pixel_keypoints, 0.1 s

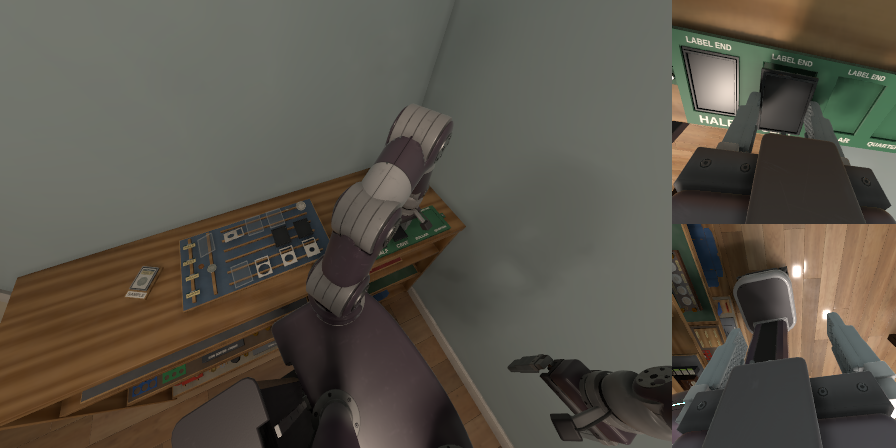R 401 330 438, 0 55 83, 52 71 -47, 94. L 223 17 823, 0 55 83, 92 -33 22, 52. Base. Head 59 56. Camera 740, 0 -55 -83

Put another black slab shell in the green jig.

R762758499676706500732799500 L568476503566501501552510504 B500500500 E499500
